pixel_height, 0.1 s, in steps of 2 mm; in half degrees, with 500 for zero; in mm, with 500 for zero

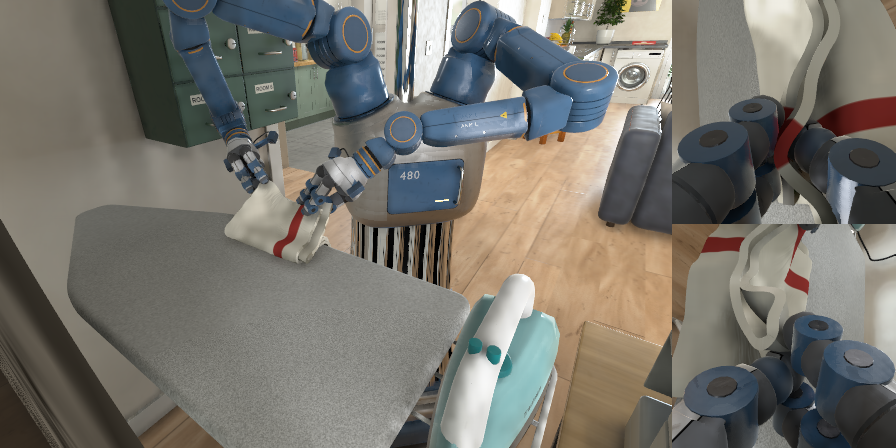R -184 282 753, 41 49 -77, -27 -74 -61, 0, tips 0 -1 113, 20 8 120, -18 0 116. L -56 296 659, -81 57 -13, 44 74 50, 0, tips 0 11 118, 16 -9 120, -16 -10 120. Camera 1254, -2 46 89, 100 4 0

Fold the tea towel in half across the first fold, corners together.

Rt500510493i495486492m503494497 L312202481500500500500t500481488i499513493m500514493
